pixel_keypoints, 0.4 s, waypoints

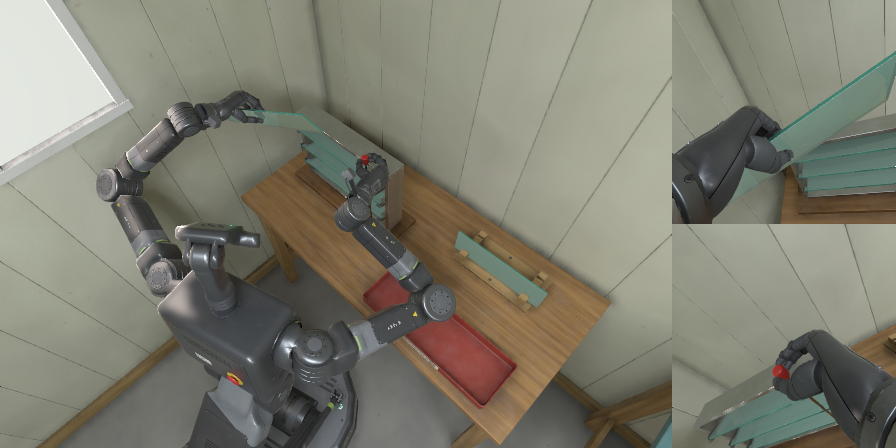R 86 -183 1186, -25 -59 76, 95 -31 7, 16, tips 15 31 125, 23 62 125, 6 62 126, -10 43 56, -22 42 51. L -219 -313 1209, 63 26 73, -39 92 1, 0, tips 14 -37 124, 19 -53 125, 4 -51 126, -12 -51 120, -27 -49 109. Base. Camera 1260, -10 -55 -83

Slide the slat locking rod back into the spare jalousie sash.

R543438505526408504532404504t502519494i499490497m499489495r500499501l500500500 L390308498423344499426334499t503470486i500516492m501510495r500500500l500500500 B500500500
